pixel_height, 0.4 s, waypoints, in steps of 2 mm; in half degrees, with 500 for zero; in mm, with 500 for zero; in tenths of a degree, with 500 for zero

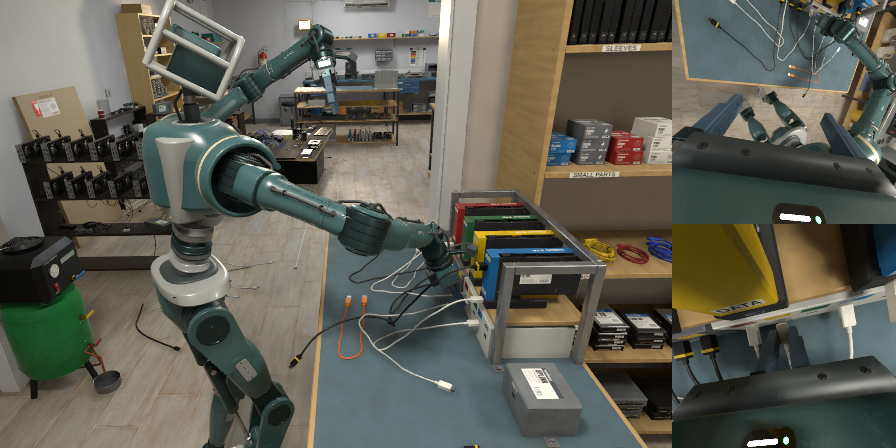R 308 638 975, 46 89 0, -2 0 -100, 15. L -12 184 1342, 16 90 -41, -9 -40 -91, 110. Base. Camera 1514, -1 39 92, 100 3 0

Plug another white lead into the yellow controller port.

R464299438500499499485 L333104665500500500500 B500500500
